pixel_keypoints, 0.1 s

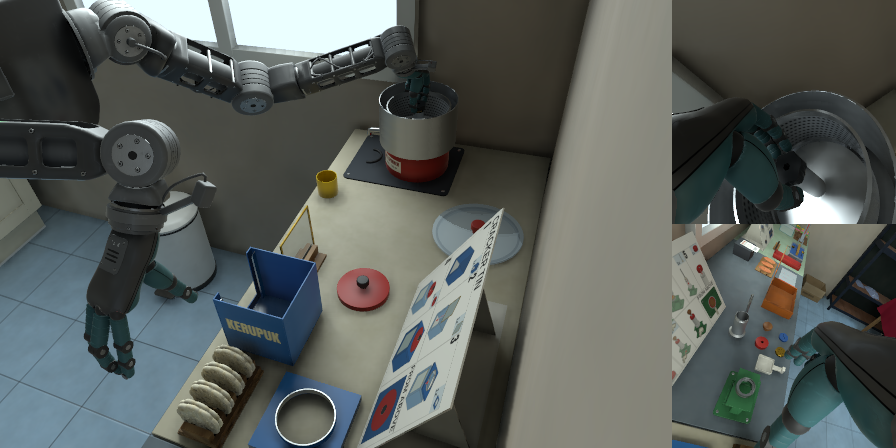R -220 131 667, 19 71 67, -52 65 -54, 96, tips 15 -12 123, 21 106 124, 4 106 125, -13 107 122. L 214 -316 1409, 9 74 66, -42 63 -65, 43, tips 15 -18 124, 23 -75 126, 6 -75 125, -10 -41 65. Camera 920, -7 -74 -67

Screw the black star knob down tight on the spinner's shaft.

R277561500 L581254499581327500579311500t500500500i500500500m500500500r500500500
